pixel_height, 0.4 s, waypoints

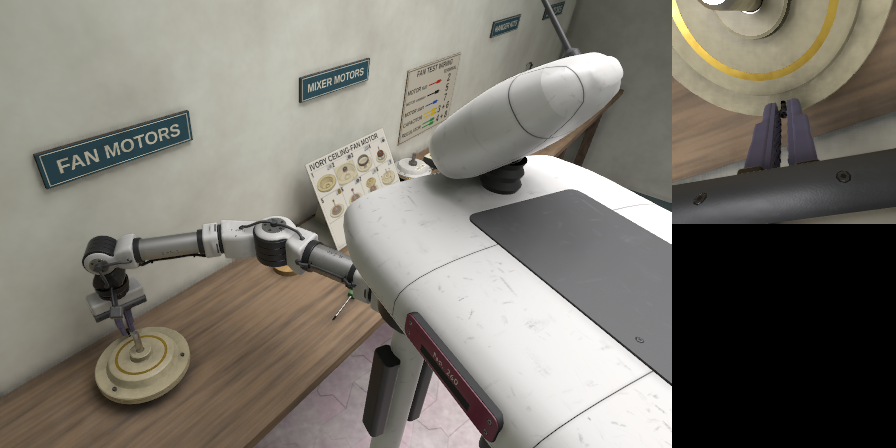R -460 837 736, 1 100 1, -77 1 -64, 8. Base. Camera 919, 3 57 82, 100 -5 0

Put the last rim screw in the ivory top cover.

R127330068500500500492 B500500500
